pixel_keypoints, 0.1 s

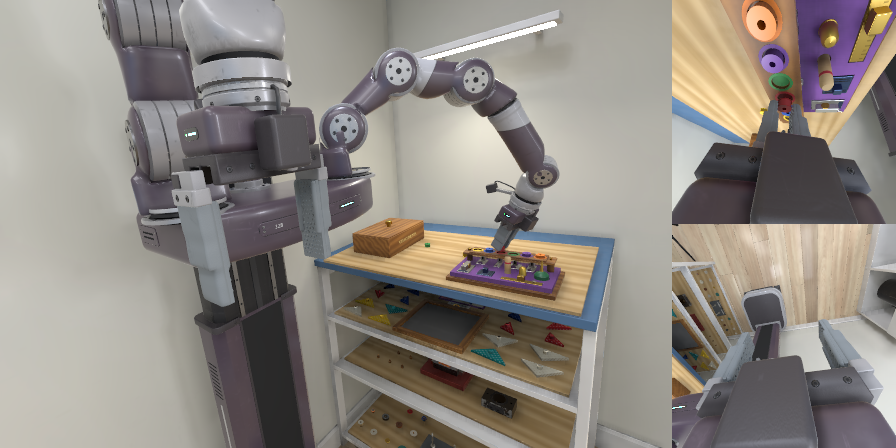R -53 33 276, 11 97 23, -65 25 -72, 94. L 454 53 899, -13 79 60, -86 21 -46, 19. Base. Camera 405, -11 -97 -23

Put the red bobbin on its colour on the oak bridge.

R413335501483527501375594501 L683476500659531502666527498
